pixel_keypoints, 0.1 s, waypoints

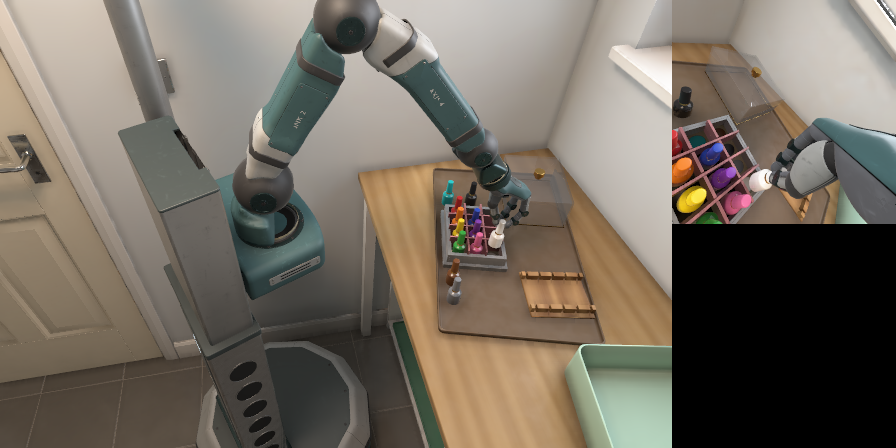R 367 -10 1082, -3 74 67, 98 -10 16, 1, tips 15 37 123, 21 48 124, 4 58 126. Base. Camera 908, -2 -70 -71

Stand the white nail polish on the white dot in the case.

R673443522657506520662505519t501513495i500496498m501488494
